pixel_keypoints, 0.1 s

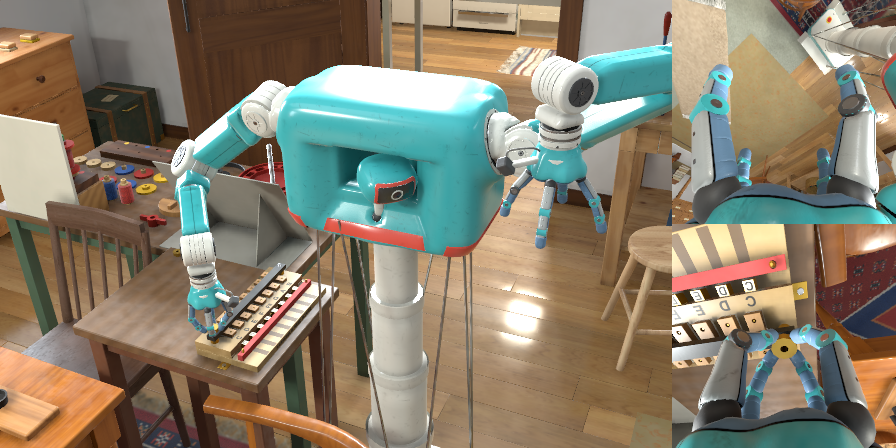R -286 238 1775, 7 86 51, -99 13 -9, 22, tips 0 -18 123, 18 0 122, 0 18 123, -17 0 123. L 332 -9 1179, 6 87 50, -89 -18 41, 126, tips 0 73 123, 73 0 123, 0 -73 123, -73 0 123. Base. Camera 1162, -6 -86 -50

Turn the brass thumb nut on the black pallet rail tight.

R369589500381653496371651503t500509496i490500496m500488495r512500495 B500500500
